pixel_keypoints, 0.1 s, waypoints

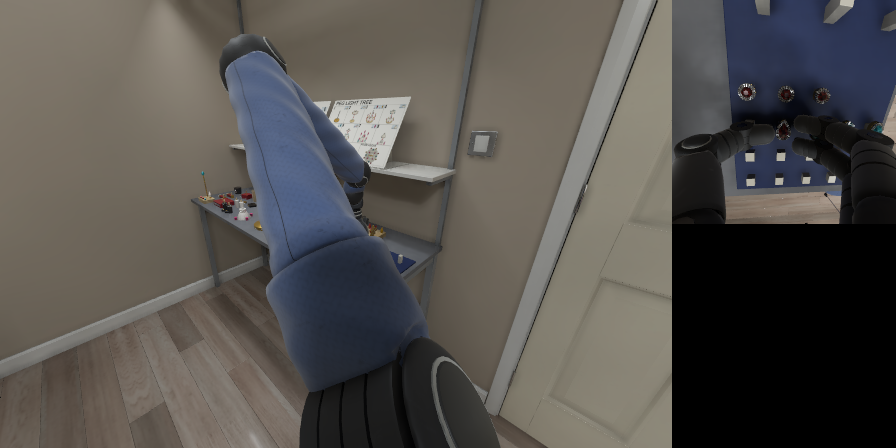R 77 143 984, 8 94 33, 71 18 -68, 21, tips 0 -22 158, 15 21 160, -15 21 160. Base. Head -72 22. Camera 1284, 0 -92 -39

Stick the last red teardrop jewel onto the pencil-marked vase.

R517510500516552496522555504t500504500i500493500m500493500 B500500501 E505501
